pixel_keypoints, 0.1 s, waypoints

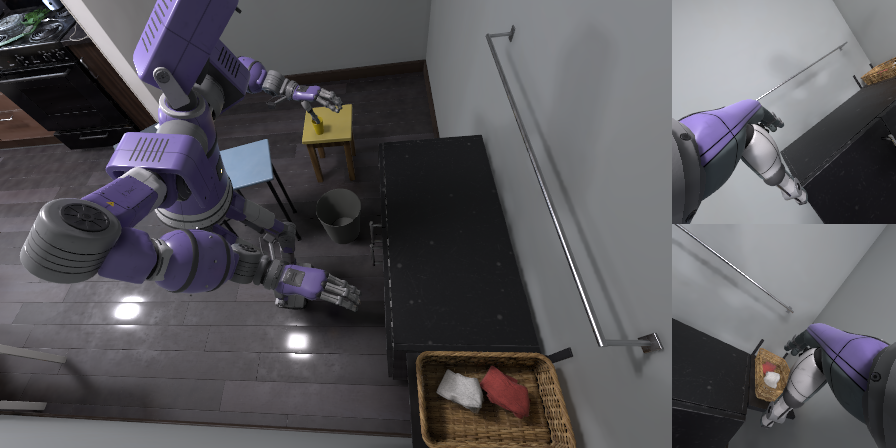R 1 161 725, 62 52 58, 73 -12 -67, 96, tips 15 -12 123, 22 106 124, 4 106 126, -13 107 122. L -31 -393 1147, 67 57 46, -63 12 77, 96, tips 15 12 123, 21 -104 125, 4 -106 125, -13 -107 122. Base. Camera 1750, -15 -52 -84

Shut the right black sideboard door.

done
